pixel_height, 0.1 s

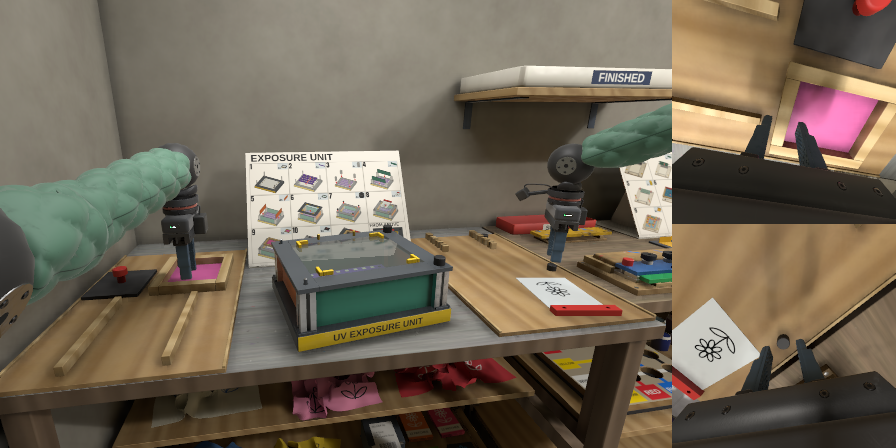R 510 305 801, 0 100 0, 34 0 94, 34. L -302 296 691, 0 100 1, -16 -1 99, 34. Base. Camera 353, 0 28 96, 100 0 0

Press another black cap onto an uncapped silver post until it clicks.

R554253049 L187268058 B500500500
